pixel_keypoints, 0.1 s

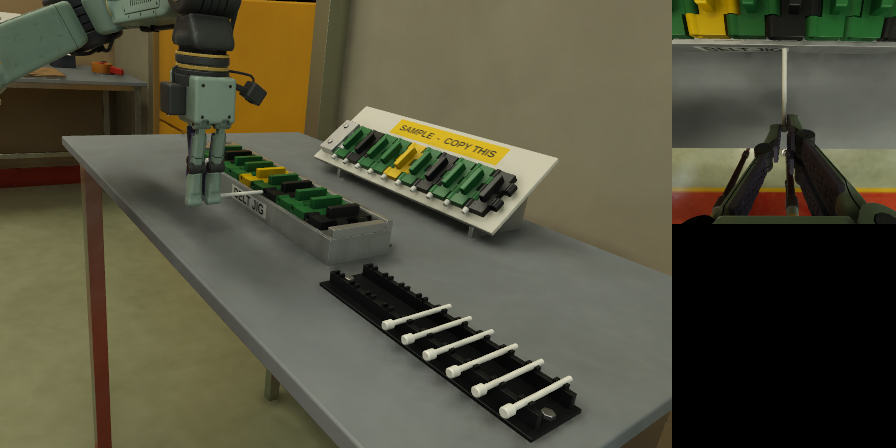R -178 -44 695, -10 94 33, 59 33 -74, 7. Base. Camera 269, 11 -94 -34

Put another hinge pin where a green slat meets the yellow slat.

R351302558347431551353436560 B500500500
